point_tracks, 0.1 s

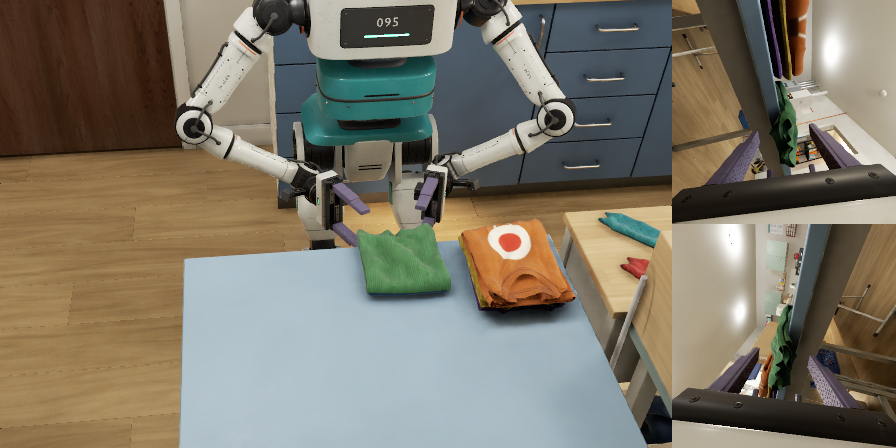R 59 11 1844, 52 47 -71, 0 83 55, 90. L 188 2 1857, -31 52 -79, 0 -83 -55, 91. Base. Camera 2037, 2 -75 -66
0: (333.2, 203.3, 1.929)
1: (361.9, 207.0, 1.813)
2: (361.1, 248.1, 1.874)
10: (431.1, 197.2, 1.952)
11: (420.7, 202.9, 1.827)
12: (417.7, 244.4, 1.888)
base: (0.000, 0.000, 0.000)

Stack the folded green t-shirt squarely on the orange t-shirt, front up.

0: (333.6, 204.1, 1.929)
1: (362.1, 207.3, 1.813)
2: (361.3, 248.7, 1.873)
10: (431.1, 197.9, 1.952)
11: (420.9, 203.3, 1.826)
12: (418.0, 245.0, 1.887)
